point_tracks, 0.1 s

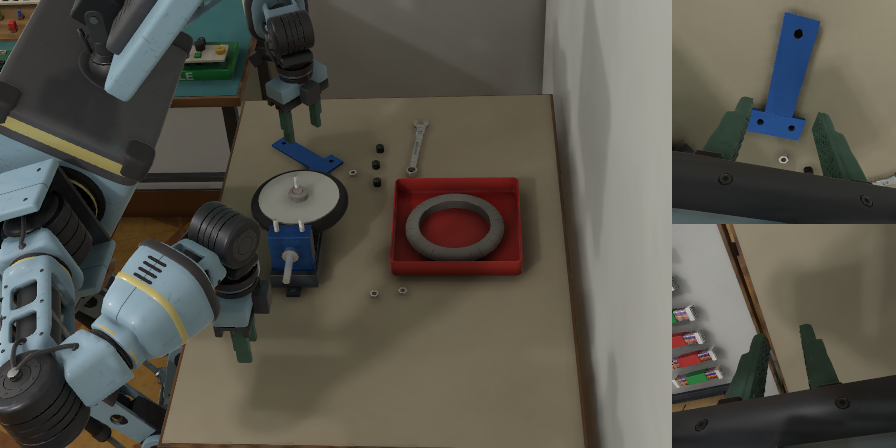R -125 169 1572, 8 75 66, 10 -67 74, 30. L -62 -179 2099, 8 75 66, 72 -50 48, 56. Base. Camera 1322, -9 -75 -66
0: (233.5, 282.4, 1.492)
1: (242.7, 356.4, 1.554)
2: (248.4, 330.0, 1.590)
10: (295.1, 73.9, 2.020)
11: (316.6, 118.1, 2.117)
12: (286.8, 136.9, 2.081)
base: (0.000, 0.000, 0.000)

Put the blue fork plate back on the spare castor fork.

0: (233.4, 282.4, 1.493)
1: (242.7, 356.5, 1.554)
2: (248.4, 330.1, 1.590)
10: (295.4, 77.0, 2.024)
11: (316.9, 120.9, 2.122)
12: (287.2, 139.8, 2.085)
